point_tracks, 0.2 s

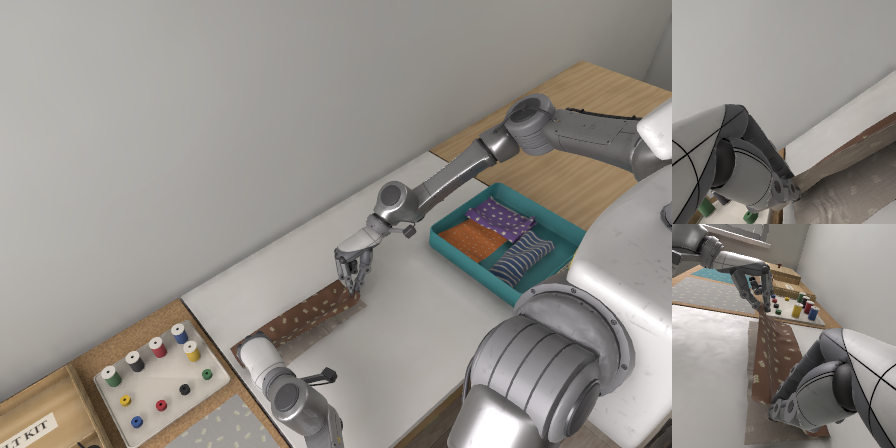R 42 151 1176, -1 93 37, -96 10 -26, 0, tips 17 44 135, 20 56 136, 7 49 68, -11 47 60. L -167 280 1056, -28 31 91, 55 83 -12, 0, tips 17 -40 136, 18 -55 136, 7 -48 68, -11 -46 61. Base. Camera 1783, -5 -71 -70
0: (353.6, 240.4, 1.131)
1: (356.6, 286.1, 1.178)
2: (348.6, 287.3, 1.173)
3: (0.017, 0.044, 0.135)
4: (0.020, 0.056, 0.136)
5: (0.007, 0.049, 0.068)
6: (-0.011, 0.047, 0.060)
10: (264.9, 349.6, 0.947)
11: (259.0, 358.2, 1.055)
12: (254.0, 350.1, 1.057)
13: (0.017, -0.040, 0.136)
14: (0.018, -0.055, 0.136)
15: (0.007, -0.048, 0.068)
16: (-0.011, -0.046, 0.061)
base: (0.000, 0.000, 0.000)

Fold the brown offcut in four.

0: (352.2, 245.3, 1.131)
1: (355.8, 288.8, 1.186)
2: (348.0, 290.4, 1.180)
3: (0.020, 0.065, 0.127)
4: (0.021, 0.035, 0.127)
5: (0.007, 0.048, 0.068)
6: (-0.011, 0.046, 0.060)
10: (266.5, 353.5, 0.953)
11: (260.8, 362.2, 1.061)
12: (255.8, 354.2, 1.063)
13: (0.020, -0.064, 0.128)
14: (0.022, -0.034, 0.127)
